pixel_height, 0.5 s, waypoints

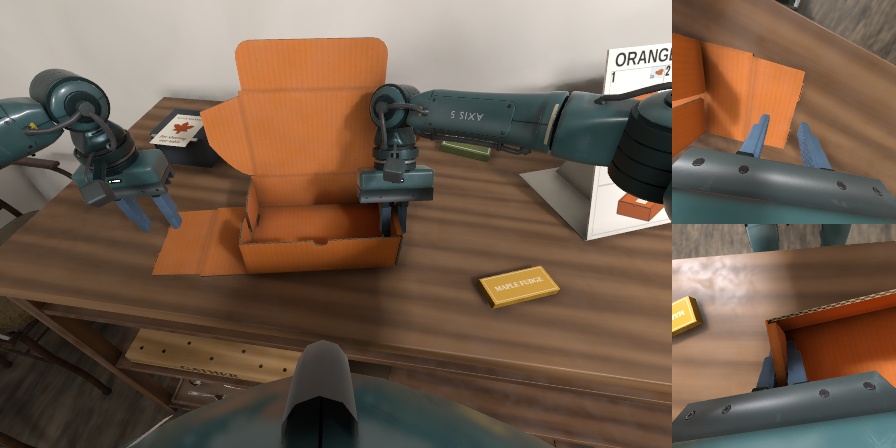R 93 414 349, 3 89 -46, -100 0 -6, 10. L -288 389 370, 10 99 1, -99 10 -5, 40. Base. Head -2 47. Camera 441, 0 73 68, 100 0 0

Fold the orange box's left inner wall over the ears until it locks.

R391246013492500499499 L161221048500500500500 B500500500
